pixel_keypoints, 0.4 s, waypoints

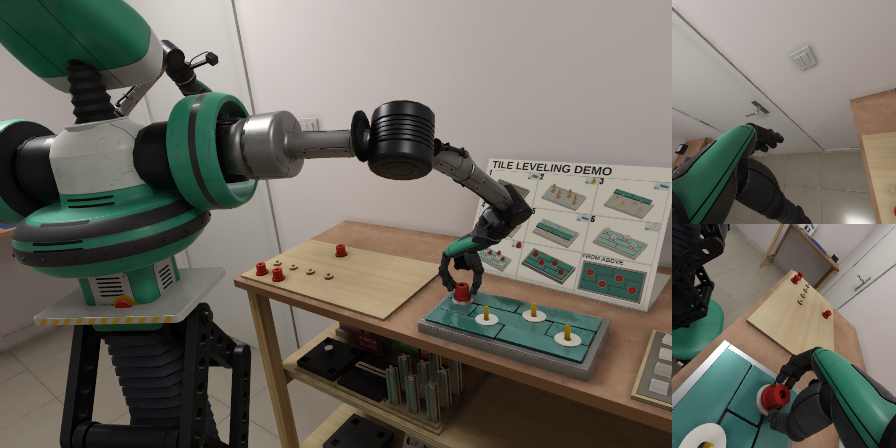R 277 137 1007, 14 93 34, -74 -13 66, 34, tips 15 22 124, 24 72 125, 6 71 125, -10 39 64, -22 39 59. L -360 -287 1322, 13 94 33, -18 35 -92, 96, tips 15 12 123, 21 -106 124, 4 -106 125, -13 -107 122, -28 -104 102. Base. Camera 1412, -13 -93 -33

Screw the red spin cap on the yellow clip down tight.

R621516501636588523610596479t500500500i500500500m500500500r500501501l500500500 L365286500 B500500500
